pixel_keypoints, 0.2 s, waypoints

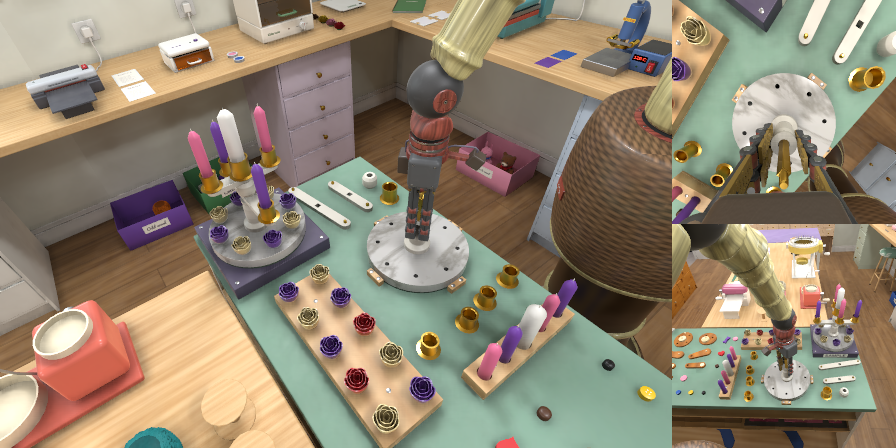R 165 -2 771, 7 71 70, 28 -69 67, 34. Camera 639, -7 -71 -70

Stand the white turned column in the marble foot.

R587427503580516498584483507
